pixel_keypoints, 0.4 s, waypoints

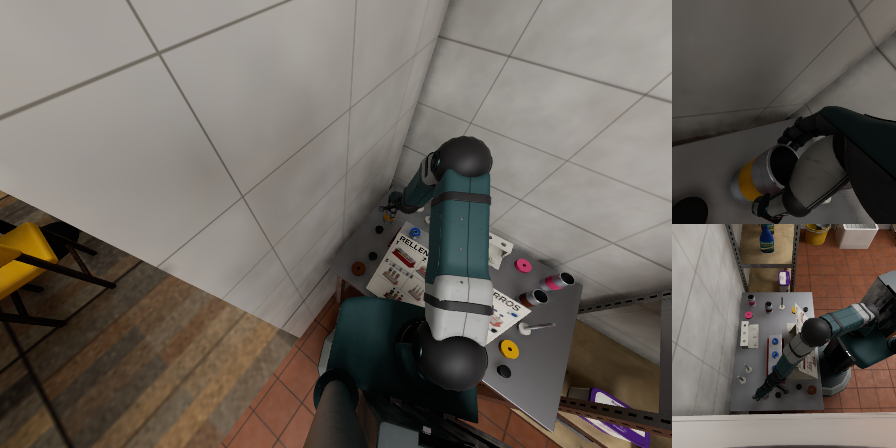R 252 -65 1015, 0 51 86, 13 -85 51, 67, tips 15 6 124, 24 87 125, 6 88 125. Base. Camera 931, 0 -51 -86

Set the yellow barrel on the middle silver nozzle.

R561452500554487504554468496t500506500i500492500m500492500 B500500500
